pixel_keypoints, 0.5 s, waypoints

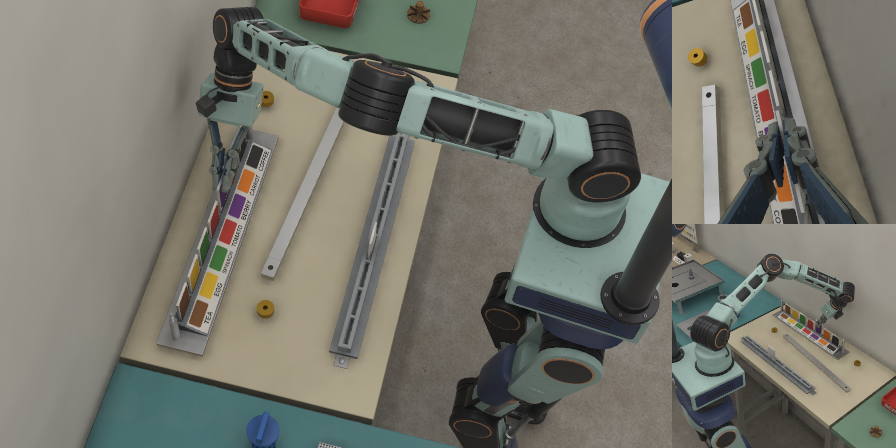R -199 -79 1964, -14 86 48, -97 -22 11, 3. Base. Camera 2585, 3 -52 -85

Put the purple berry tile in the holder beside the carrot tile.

R394349509391442509382439508 B500500500
